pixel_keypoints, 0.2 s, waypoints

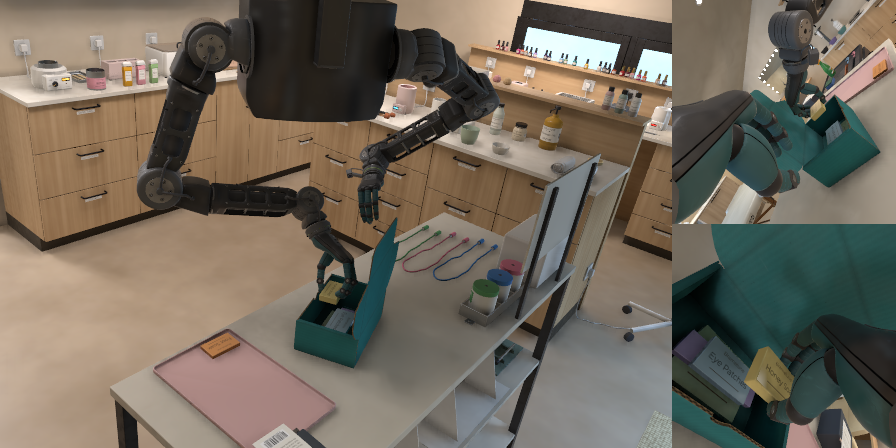R -8 162 1417, -20 98 1, 93 19 -31, 40, tips 13 20 124, 21 75 125, 5 76 125, -12 70 122. L 91 -16 1644, 6 99 -13, 23 11 97, 25, tips 15 -27 124, 21 -67 125, 4 -67 125, -13 -68 122. Base. Camera 1770, 11 -89 -45

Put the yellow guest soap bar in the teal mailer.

R513528506495596504512602508t501519496i499490498m500493499r500501500 L528429500532492502528489497t500500500i500500500m500499500r500500500 B500500500
